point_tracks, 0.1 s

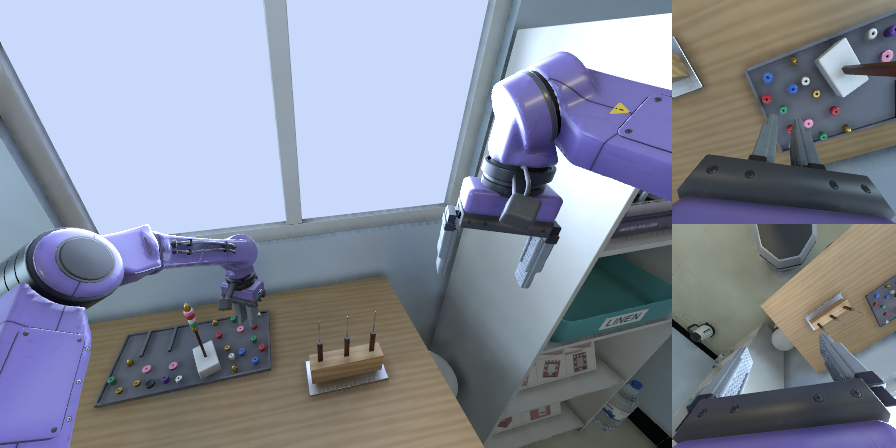R 202 61 386, 0 86 51, -97 -13 21, 94. L -232 252 742, -1 89 46, -96 -14 25, 22. Base. Camera 699, 0 -86 -51
0: (508.9, 187.2, 0.325)
1: (526.9, 274.5, 0.374)
2: (437.8, 261.0, 0.398)
10: (241.0, 282.0, 0.687)
11: (240.4, 316.1, 0.747)
12: (254.3, 319.7, 0.737)
base: (0.000, 0.000, 0.000)

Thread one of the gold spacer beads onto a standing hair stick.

0: (508.9, 187.2, 0.325)
1: (527.0, 274.5, 0.374)
2: (437.8, 261.0, 0.398)
10: (219.0, 295.1, 0.696)
11: (219.5, 328.2, 0.755)
12: (233.0, 332.1, 0.744)
